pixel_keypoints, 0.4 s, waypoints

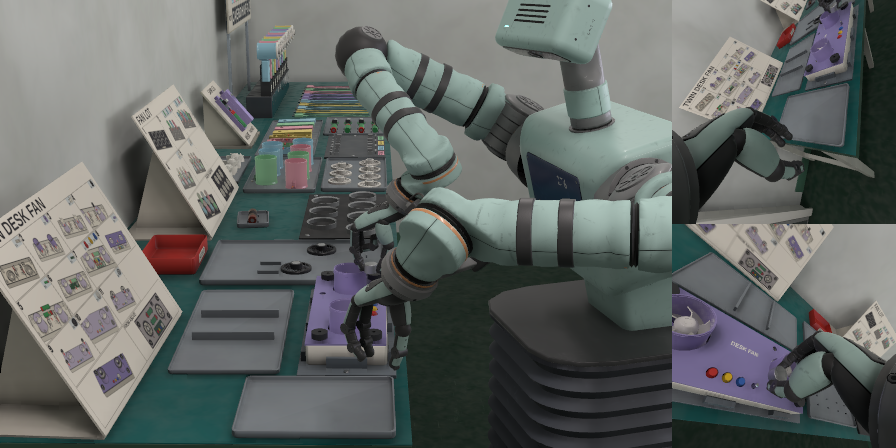R 57 68 1563, 1 96 30, -91 -11 39, 8, tips 13 25 104, 13 53 105, 5 38 54. L 52 155 1142, 1 96 29, 74 18 -64, 31, tips 13 -18 104, 20 -61 106, 5 -62 105. Base. Camera 618, -1 -96 -29

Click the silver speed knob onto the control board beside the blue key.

R537466500543573501532571499t500506498i501493498 L542550500557701502527685499t500500500i500500500m501499500 B500500501
